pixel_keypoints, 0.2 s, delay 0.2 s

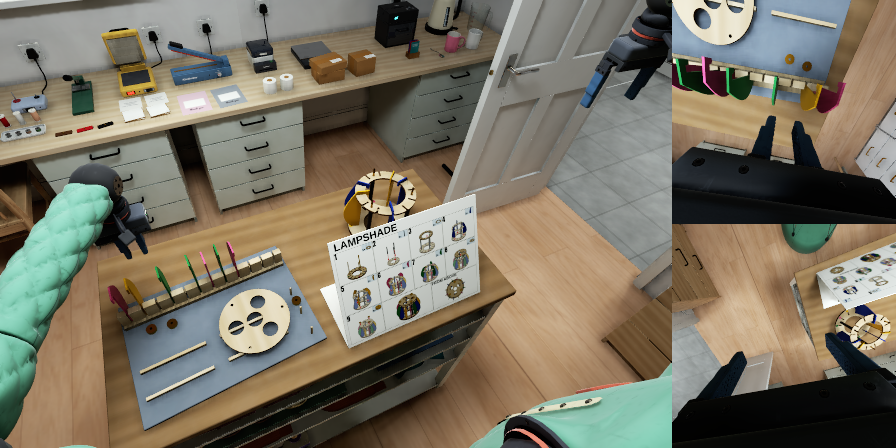R 585 -272 828, -3 65 76, -95 22 -22, 110. L -465 62 902, -3 65 76, -90 31 -30, 24. Base. Camera 970, 3 -65 -76

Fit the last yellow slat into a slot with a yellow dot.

R807224500 L259512502271567501291555502 B500500500
